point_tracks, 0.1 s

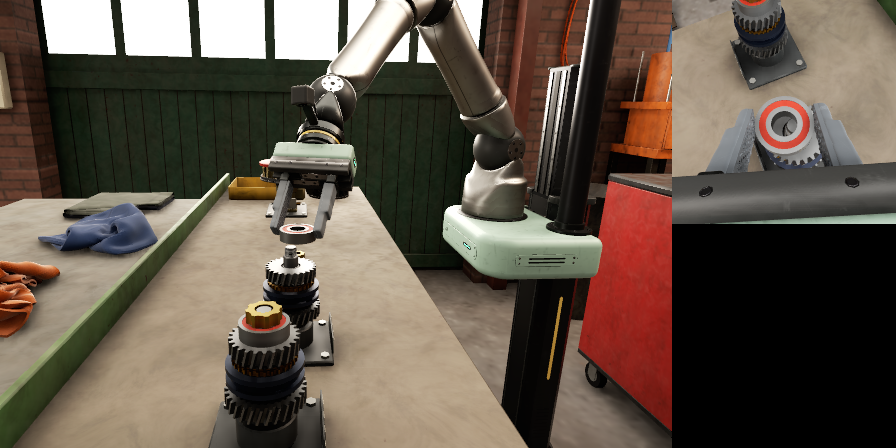R -49 2 578, -19 85 -49, -97 -8 23, 46. Base. Camera 328, 2 -96 -27
0: (316.4, 152.2, 0.637)
1: (321.9, 226.4, 0.571)
2: (273.1, 222.3, 0.586)
base: (0.000, 0.000, 0.000)

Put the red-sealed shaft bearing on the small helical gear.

0: (310.9, 155.1, 0.635)
1: (310.7, 229.3, 0.570)
2: (269.5, 225.3, 0.583)
